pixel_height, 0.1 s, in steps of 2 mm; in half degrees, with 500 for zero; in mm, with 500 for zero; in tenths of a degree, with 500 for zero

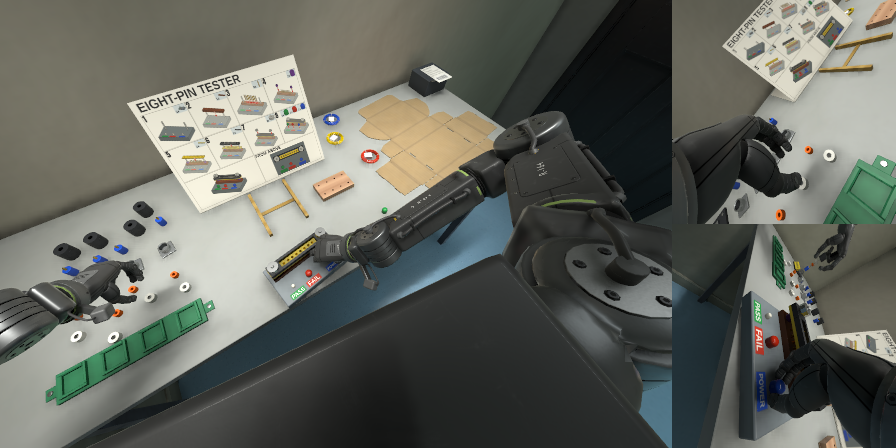R -21 591 251, -4 95 30, -100 -5 3, 20, tips 13 23 104, 20 56 105, 6 55 104, -9 36 47, -18 35 43. L -415 498 144, 0 100 0, 21 0 -98, 28, tips 13 -19 104, 20 -60 105, 5 -60 106, -8 -34 55, -18 -33 50. Base. Camera 1434, 0 86 51, 100 0 0

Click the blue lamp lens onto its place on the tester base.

R327256422496494498501t500500500i500500500m500500500r500499501l500500500 L132287468500500500501t500500500i500499500m500499500l499500499 B500500500
